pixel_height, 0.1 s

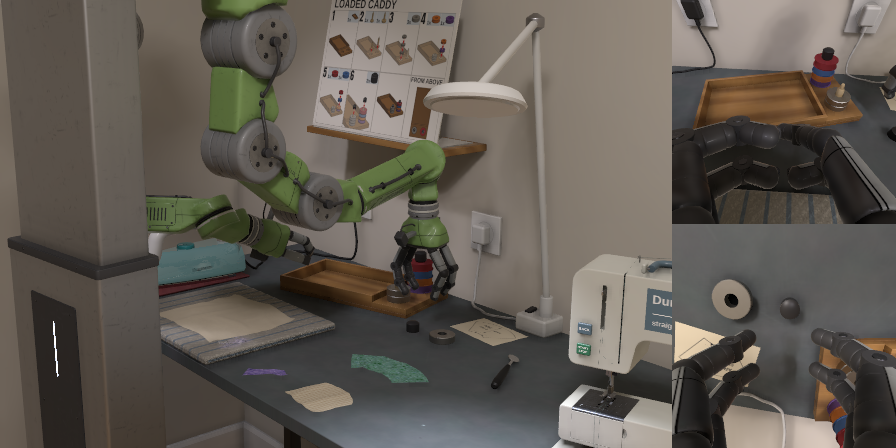R 172 583 1825, 3 100 3, -80 1 59, 50, tips 19 -33 146, 18 33 147, -18 33 147, -18 -33 147. L -62 536 1928, 68 44 58, 65 0 -76, 0, tips 0 0 146, 18 -11 108, -18 -11 108, -18 11 108. Base. Camera 665, 0 24 97, 100 0 0

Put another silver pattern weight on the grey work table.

R413273098500500500501t500500500i500500500m500500500r500500499 L307251130t500500500i500500500m500500500r500500500 B500500500
